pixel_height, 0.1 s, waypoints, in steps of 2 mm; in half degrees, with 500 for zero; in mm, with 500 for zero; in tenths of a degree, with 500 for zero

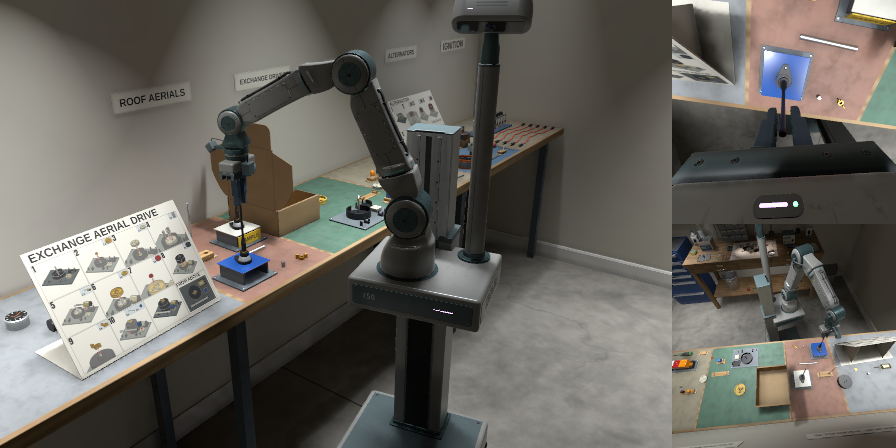R -277 545 1528, 0 100 0, 40 0 91, 16. Base. Camera 1637, -1 38 93, 100 2 0

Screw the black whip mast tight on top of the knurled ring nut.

R239199546500501500484 B500500500
